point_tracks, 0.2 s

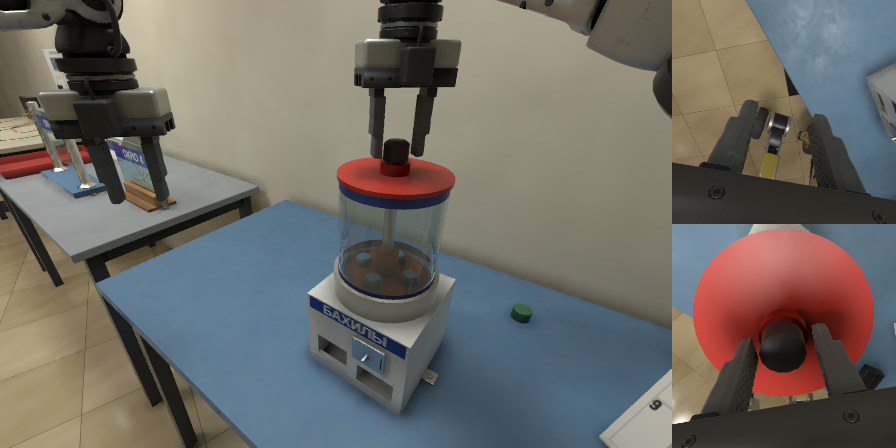R 80 -101 406, 0 88 47, 98 -8 15, 45. L -253 -42 398, 0 88 47, 98 -8 16, 42. Base. Head -4 28. Camera 482, 0 -88 -47
0: (406.3, 40.0, 0.350)
1: (372.2, 147.1, 0.401)
2: (419.7, 145.1, 0.411)
10: (105.7, 89.2, 0.342)
11: (164.2, 188.8, 0.403)
12: (111.5, 192.2, 0.393)
base: (0.000, 0.000, 0.000)
head: (-0.069, 0.488)

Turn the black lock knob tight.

0: (406.2, 40.0, 0.350)
1: (377.9, 149.9, 0.389)
2: (413.1, 142.6, 0.423)
